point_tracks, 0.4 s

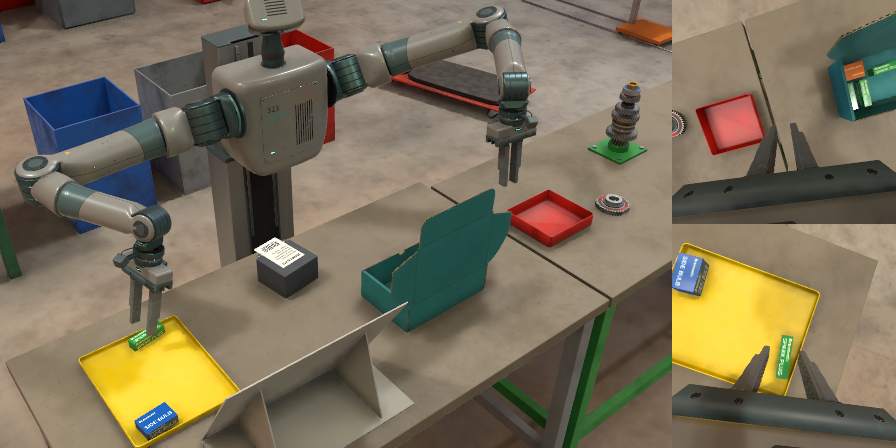R -452 234 1768, -17 90 39, -75 -38 55, 53. L 458 -119 2002, 6 86 50, -87 29 -40, 24. Base. Camera 1266, -1 -82 -57
0: (145.6, 277.8, 1.721)
1: (151.8, 329.6, 1.748)
2: (132.9, 315.7, 1.788)
10: (510.0, 136.8, 1.941)
11: (500.9, 180.5, 1.993)
12: (513.9, 176.0, 2.011)
base: (0.000, 0.000, 0.000)

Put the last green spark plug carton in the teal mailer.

0: (148.8, 286.1, 1.740)
1: (149.5, 333.2, 1.779)
2: (141.0, 326.9, 1.797)
